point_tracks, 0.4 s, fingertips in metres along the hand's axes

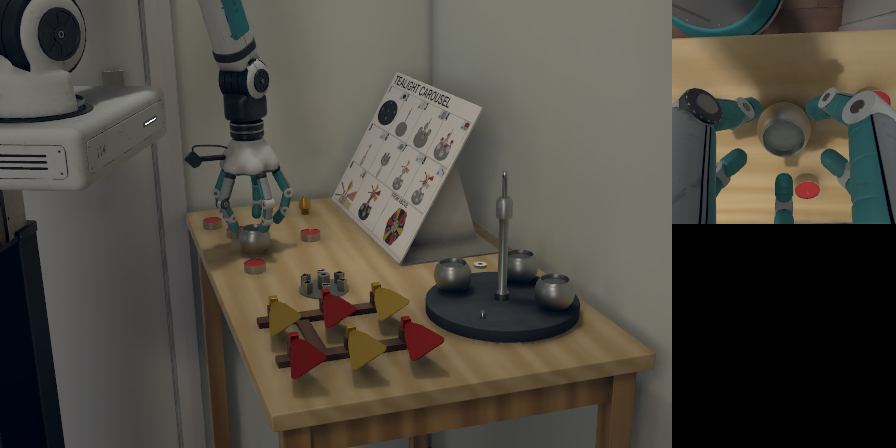R -151 -10 1695, 3 95 31, 65 -25 72, 72, tips 0 -44 146, 41 -14 146, 26 36 146, -26 35 146, -42 -14 147. Base. Camera 1357, -3 -95 -31
0: (247.5, 152.6, 1.658)
1: (232.9, 223.8, 1.663)
2: (269.2, 211.2, 1.728)
3 thumb: (0.000, -0.044, 0.146)
4 index: (0.041, -0.014, 0.146)
5 middle: (0.026, 0.036, 0.146)
6 ring: (-0.026, 0.035, 0.146)
7 little: (-0.042, -0.014, 0.147)
base: (0.000, 0.000, 0.000)

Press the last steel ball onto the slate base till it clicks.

0: (248.8, 169.2, 1.668)
1: (234.3, 240.0, 1.672)
2: (270.5, 226.7, 1.738)
3 thumb: (0.000, -0.043, 0.147)
4 index: (0.042, -0.013, 0.147)
6 ring: (-0.026, 0.036, 0.147)
7 little: (-0.042, -0.014, 0.146)
